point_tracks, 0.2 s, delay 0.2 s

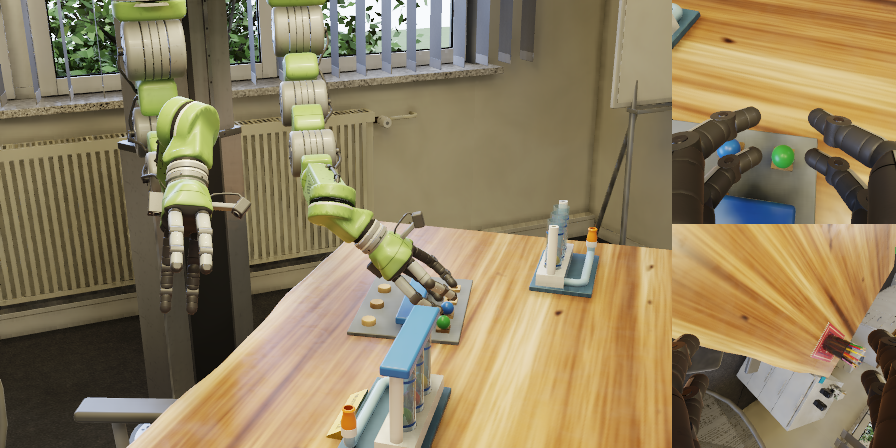R -203 82 1057, 6 90 -44, 28 -44 -85, 126, tips 18 -74 147, 18 74 147, -18 74 147, -18 -74 147. L 188 124 1389, 78 62 11, -14 33 -93, 36, tips 18 26 147, 18 -26 147, -18 -26 147, -18 26 146. Base. Camera 652, -3 -95 -33
0: (185.6, 204.7, 1.110)
1: (177.7, 303.1, 1.119)
2: (190.4, 262.5, 0.995)
3: (0.018, -0.074, 0.147)
4: (0.018, 0.074, 0.147)
5: (-0.018, 0.074, 0.147)
6: (-0.018, -0.074, 0.147)
10: (389.3, 251.5, 1.377)
11: (441.6, 300.1, 1.363)
12: (441.9, 287.0, 1.416)
13: (0.018, 0.026, 0.147)
14: (0.018, -0.026, 0.147)
15: (-0.018, -0.026, 0.147)
16: (-0.018, 0.026, 0.146)
base: (0.000, 0.000, 0.000)

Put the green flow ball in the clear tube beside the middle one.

0: (185.8, 204.8, 1.110)
1: (177.9, 303.3, 1.119)
2: (190.6, 262.6, 0.995)
10: (394.3, 267.6, 1.387)
11: (446.3, 316.1, 1.373)
12: (446.4, 302.5, 1.426)
14: (0.018, -0.027, 0.147)
16: (-0.018, 0.026, 0.147)
